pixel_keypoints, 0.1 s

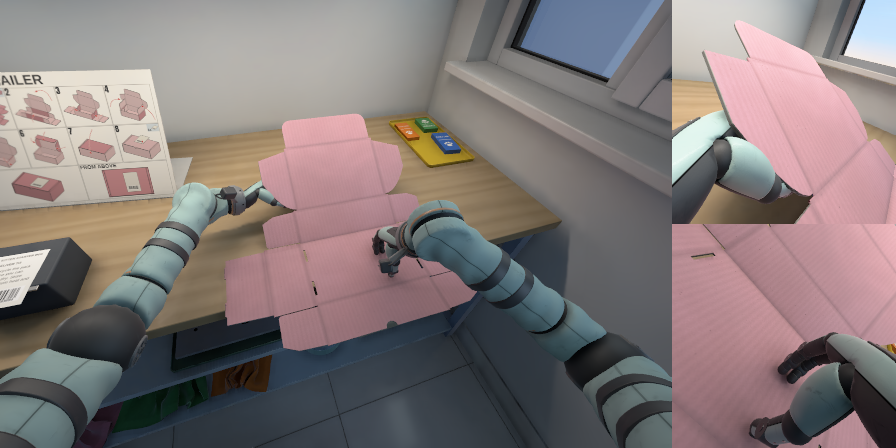R 104 79 581, -1 73 68, -31 -65 69, 50, tips 13 9 104, 18 71 105, 3 71 104. L -103 -55 651, 89 37 25, -16 78 -60, 5, tips 10 -30 104, 18 -48 106, 3 -48 105. Base. Head -7 33. Camera 1285, 3 -70 -72

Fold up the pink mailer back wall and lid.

R554497522556581509540541518t500498500i500501501m500501501 L409421444457466448460454451t504499500i500500500m500499501 B500500500
